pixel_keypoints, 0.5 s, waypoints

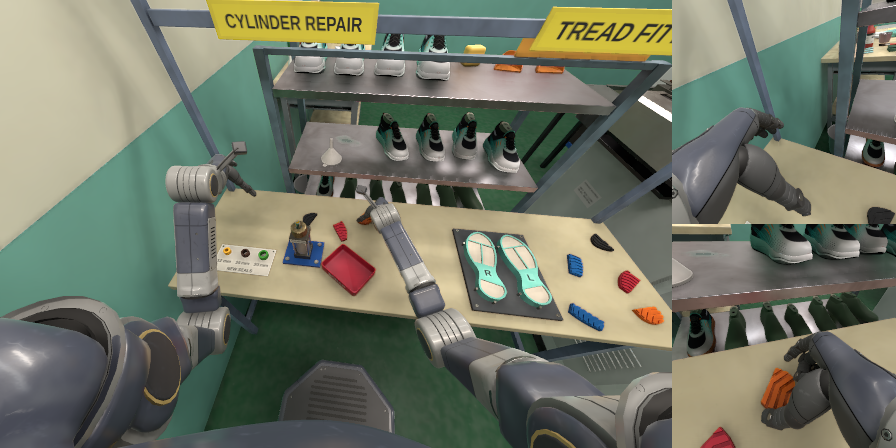R 116 -42 844, -41 24 88, 66 -59 47, 50, tips 16 3 124, 15 91 126, 6 44 74, -10 40 66, -21 39 59. L -269 -130 640, 24 17 96, 62 73 -29, 96, tips 15 12 123, 21 -106 124, 4 -106 125, -13 -107 122, -28 -104 102. Base. Camera 1506, 0 -61 -79

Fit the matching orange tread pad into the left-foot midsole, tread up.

R547476537522499532535481535t500500500i500500500m500500500r500500500l500500499 L373403500 B500500500
